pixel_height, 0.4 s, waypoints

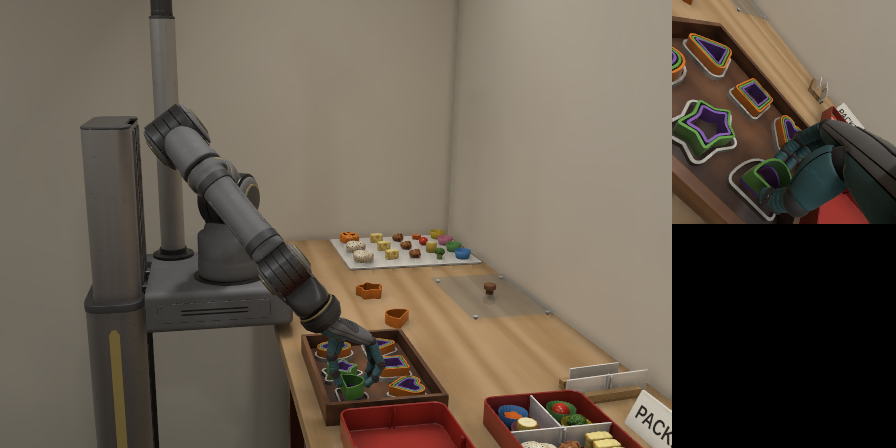R 32 499 1012, 1 100 -2, 98 -1 19, 30, tips 13 18 104, 18 60 105, 4 60 105. Base. Camera 547, 0 24 97, 100 -1 0

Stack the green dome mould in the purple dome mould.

R352385036500500500485t501505499i500495499m500498500 B500500500
